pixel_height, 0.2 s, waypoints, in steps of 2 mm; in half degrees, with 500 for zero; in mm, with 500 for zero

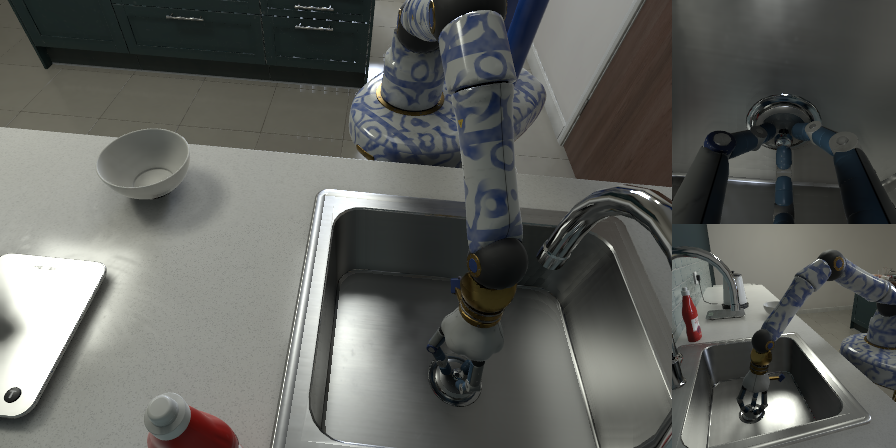R 225 689 257, 1 97 -22, 89 -11 -44, 21, tips 0 -19 147, 16 9 147, -16 9 147. Camera 1454, 2 77 64, 100 -3 0

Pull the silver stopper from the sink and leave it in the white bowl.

R458372383500500500482t500505500i495497500m503499500
